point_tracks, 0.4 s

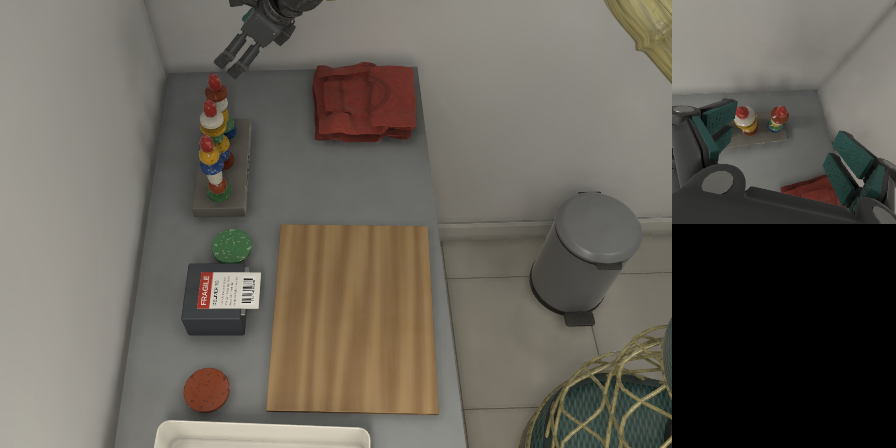R -185 -337 1325, -56 26 79, 35 -79 51, 112. Base. Camera 1234, -1 -55 -84
0: (268.5, 15.8, 1.230)
1: (223.3, 70.1, 1.292)
2: (252.5, 24.5, 1.358)
base: (0.000, 0.000, 0.000)

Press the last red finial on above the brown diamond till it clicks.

done
